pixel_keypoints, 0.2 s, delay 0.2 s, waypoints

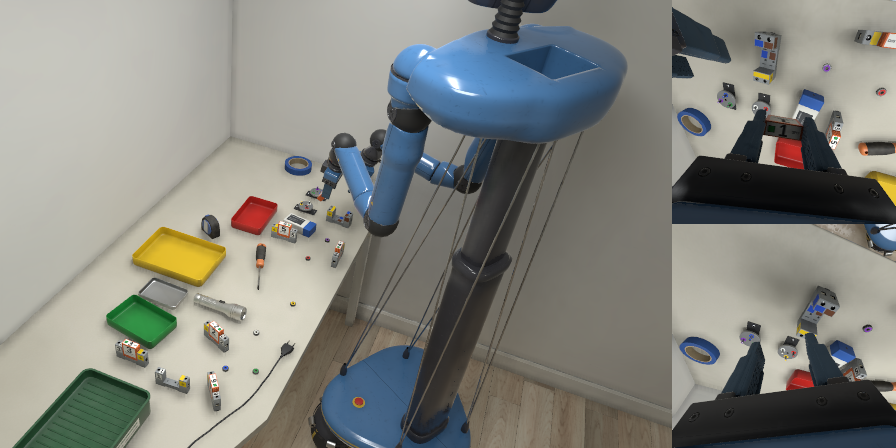R 56 -144 2208, -43 63 65, 12 75 -65, 52. L -23 -118 2094, -22 60 77, -39 67 -63, 45. Base. Camera 2158, 12 -79 -60

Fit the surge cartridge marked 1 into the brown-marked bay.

R529406497512430497515451497 L499414497488457499494441496 B506477478
